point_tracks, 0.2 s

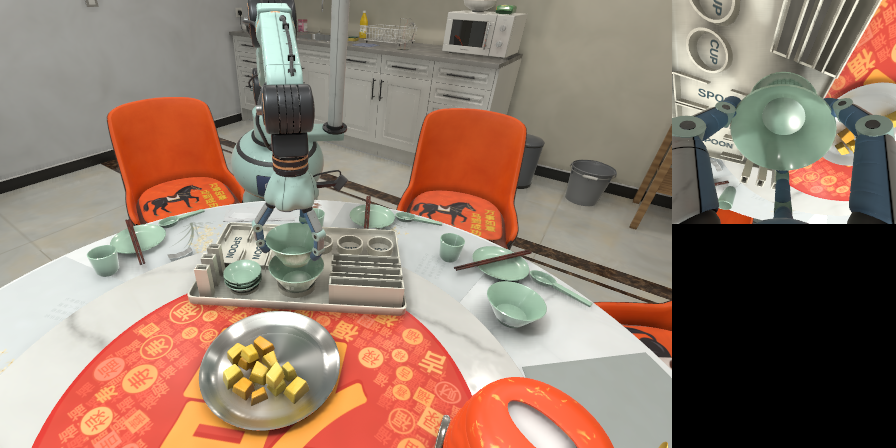R -79 34 715, -2 84 54, -23 52 -82, 94, tips 0 -60 147, 46 24 147, -47 25 147. Base. Camera 569, 2 -84 -54
0: (290.7, 184.4, 0.651)
1: (302.5, 225.4, 0.762)
2: (283.2, 259.0, 0.668)
3: (0.000, -0.060, 0.147)
4: (0.046, 0.024, 0.147)
5: (-0.047, 0.025, 0.147)
base: (0.000, 0.000, 0.000)

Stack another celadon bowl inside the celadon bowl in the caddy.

0: (291.1, 193.6, 0.660)
1: (301.6, 234.7, 0.766)
2: (285.1, 264.4, 0.684)
3: (0.000, -0.054, 0.147)
4: (0.041, 0.020, 0.147)
5: (-0.042, 0.021, 0.147)
